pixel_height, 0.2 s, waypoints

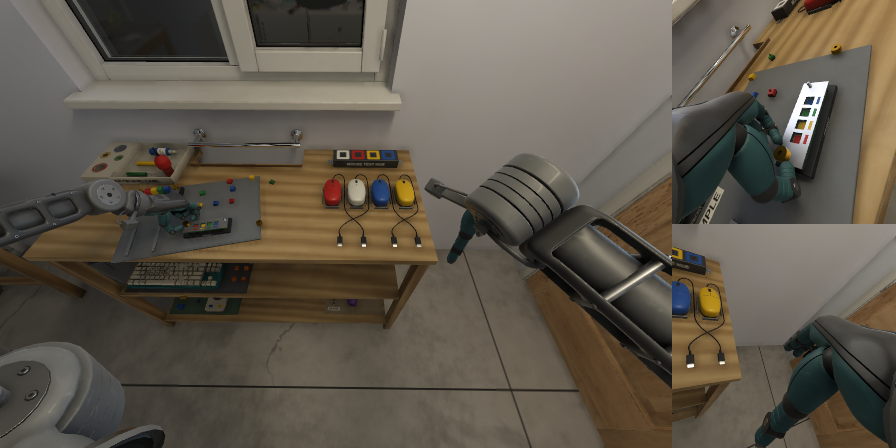R 244 388 267, 0 100 0, 66 0 76, 96, tips 15 -12 123, 21 106 124, 4 106 125, -13 107 122. L -441 597 450, 0 100 -1, -61 -1 -80, 15, tips 18 -26 107, 17 -68 107, 7 -44 74, -10 -40 66. Camera 624, 0 80 61, 100 0 0

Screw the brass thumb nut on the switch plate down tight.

R466235236 L187224027500478500499t500500500i500500500m500500501r500500500
